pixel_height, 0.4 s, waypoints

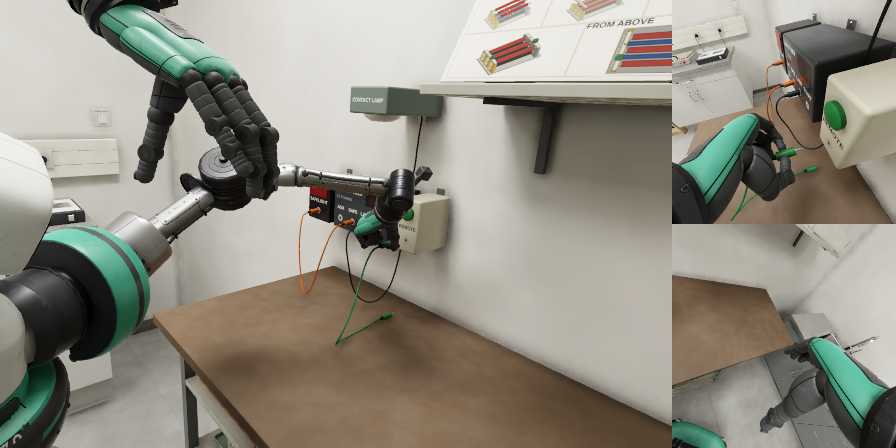R -114 68 379, 0 100 0, 98 0 -21, 96, tips 15 -12 123, 21 106 124, 4 106 125, -13 107 122, -28 104 102. L 128 321 946, 31 90 32, 71 0 -71, 2, tips 17 -34 107, 19 -57 108, 7 -45 65, -10 -42 58, -21 -41 53. Base. Camera 531, 1 27 96, 100 -5 0

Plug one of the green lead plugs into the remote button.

R203175463 L383248210500500500498t500497499i500504498m500500500r500500499l500501500 B500500500
